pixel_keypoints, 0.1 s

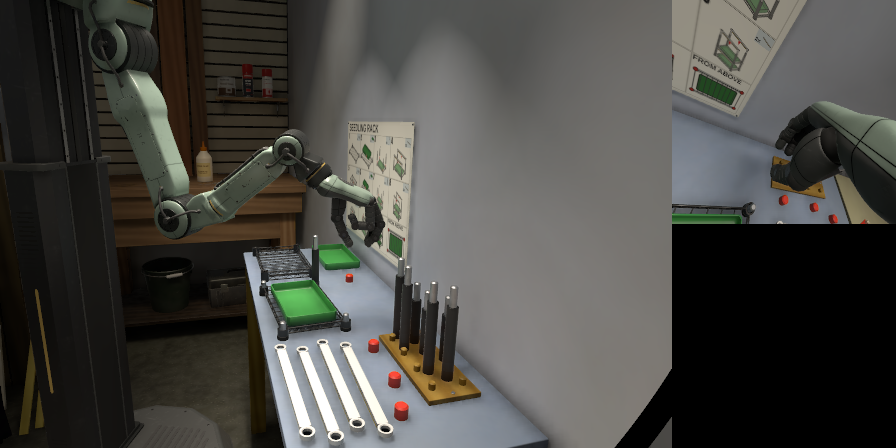R 52 36 1008, 12 97 23, 99 -11 -4, 26, tips 20 34 149, 31 79 150, 9 78 150, -13 48 80. Base. Camera 476, 2 -97 -23

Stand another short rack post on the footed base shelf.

R527441447521523447544518452t499500500i500500500m500500500r500500500 B500500500
